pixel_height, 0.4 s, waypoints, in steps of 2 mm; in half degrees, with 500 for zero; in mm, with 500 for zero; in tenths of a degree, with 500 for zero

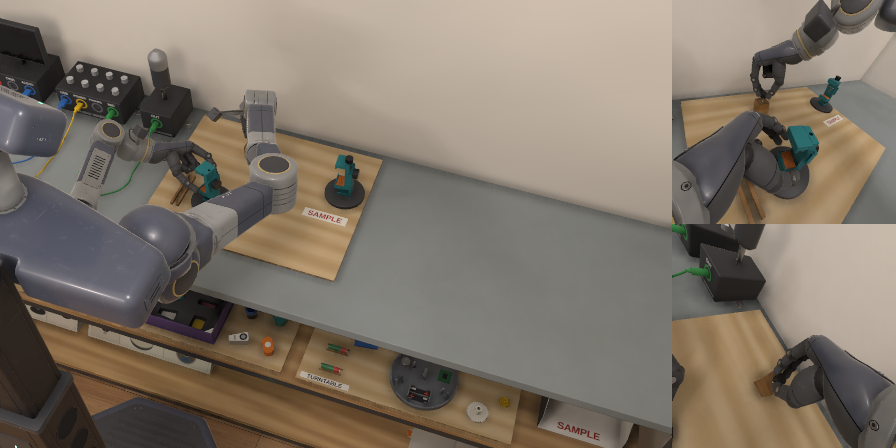R -172 1357 1368, 0 100 1, -21 -1 98, 11, tips 15 32 124, 24 56 126, 6 59 125, -10 43 56, -22 42 51. L -277 1357 1221, 63 62 -47, -60 0 -80, 48, tips 15 -15 124, 24 -78 125, 6 -78 125, -10 -40 66, -21 -39 59. Base. Camera 2255, 2 78 63, 100 -3 0

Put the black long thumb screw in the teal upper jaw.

R250135449500500500489t502515495i498493497m500492497r500500500l501499501 L209186441500500500501t500500500i500501500m500500500r500500500l500500500 B500500500
